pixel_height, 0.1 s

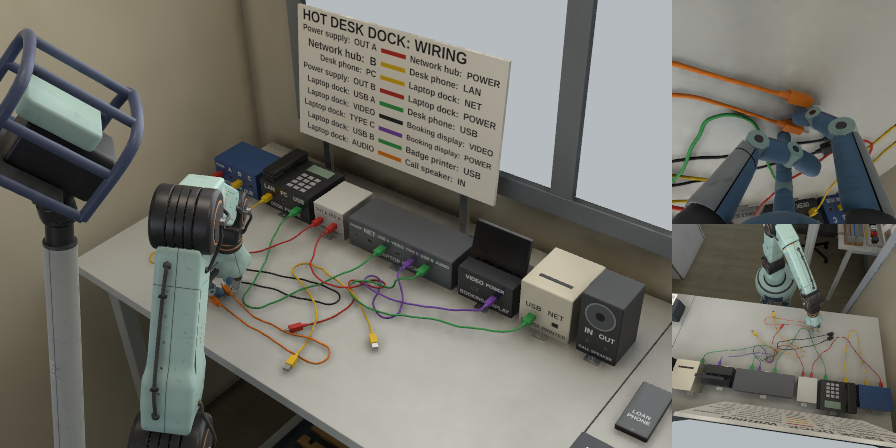R -305 1165 1412, -13 97 19, -55 -23 80, 29, tips 0 29 102, 17 10 146, -16 9 146. Base. Camera 1179, -4 58 81, 100 7 0

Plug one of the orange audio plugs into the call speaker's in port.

R229290014500500500489t500500501i492495501m508496500 B500500500
